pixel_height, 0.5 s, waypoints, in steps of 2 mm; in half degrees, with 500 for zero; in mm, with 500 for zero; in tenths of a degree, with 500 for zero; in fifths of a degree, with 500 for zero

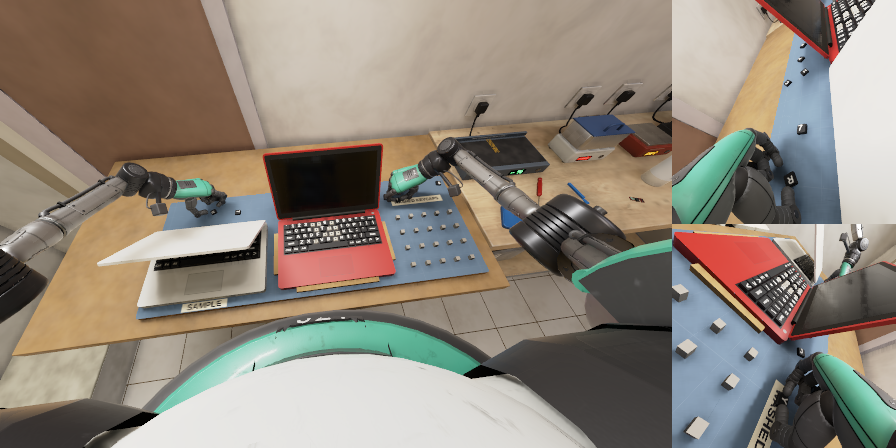R 201 603 473, -1 99 13, -99 1 -14, 4, tips 18 33 106, 18 60 108, 6 43 70, -10 40 62, -21 39 56. L -388 592 424, 0 100 0, -78 -1 -63, 15, tips 17 -26 107, 17 -69 108, 7 -44 71, -10 -41 62, -22 -40 56. Base. Head -7 58. Camera 1465, 0 85 53, 100 0 0

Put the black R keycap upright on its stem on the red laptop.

R400201443500500500496t500502499i501496499m500500496r500501496l500501497 L210206444503450504499t500500500i500501500m500500503r500500503l501501504 B500500500 E500500
